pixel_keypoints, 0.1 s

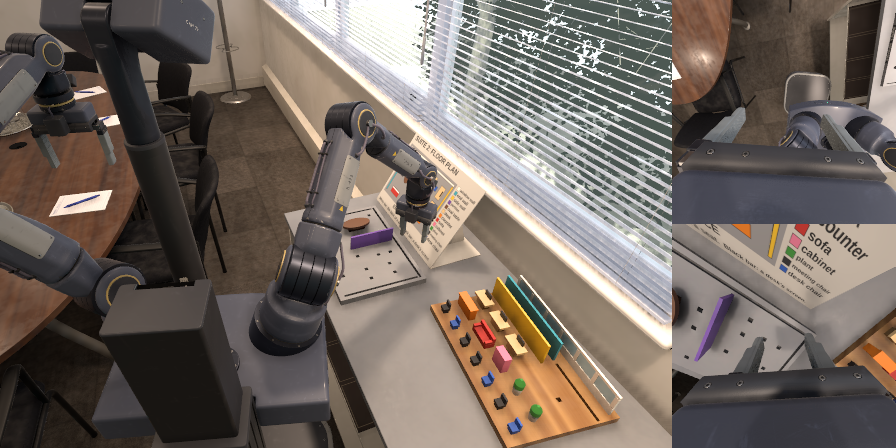R 237 33 1290, 3 78 63, 84 32 -44, 58. L -550 -139 913, 2 79 62, 100 -6 5, 110. Base. Camera 958, -2 -79 -62

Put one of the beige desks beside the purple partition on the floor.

R597480471579524468606532477 L224324500278401500217406500 B500500500
